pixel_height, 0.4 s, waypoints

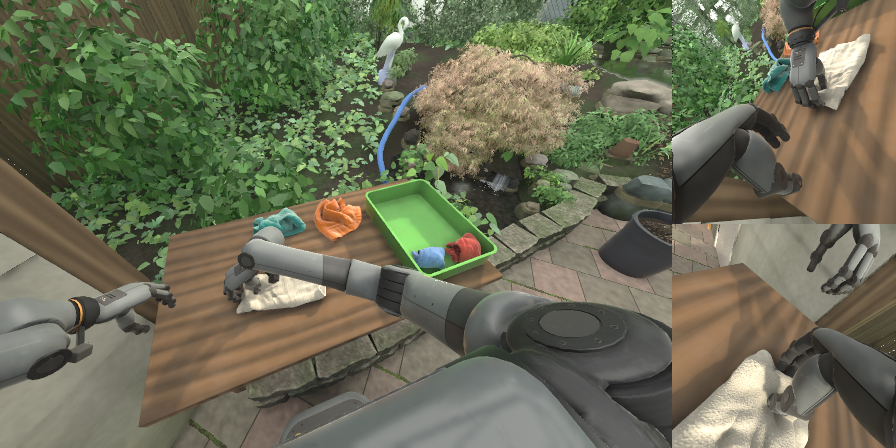R -279 658 314, -3 100 -1, -94 -3 -34, 35, tips 17 19 123, 26 70 125, 6 70 125, -15 70 121. L -443 557 212, 0 100 0, -35 0 -93, 50, tips 17 -13 123, 27 -80 125, 6 -80 125, -16 -80 121. Base. Camera 681, 0 73 68, 100 0 0

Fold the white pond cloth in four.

R244294021500500499508t500496501i500505500m500505500r500505500 L155314124500500500501t500500500i500500500m500500499r500500500 B500500500
